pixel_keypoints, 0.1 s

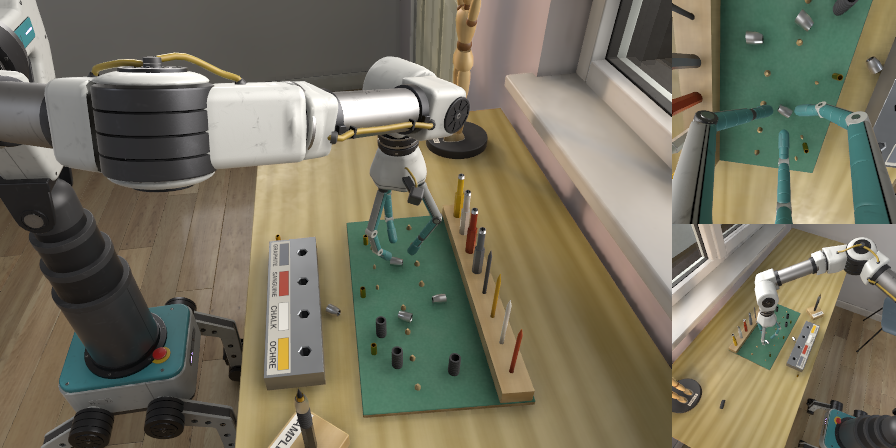R 106 39 892, 7 75 65, -95 -14 27, 34, tips 0 -23 200, 20 12 200, -20 11 200. Base. Camera 1411, -8 -76 -65

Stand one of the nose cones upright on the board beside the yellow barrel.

R560455507577542505544534507t500500500i500500500m501499500
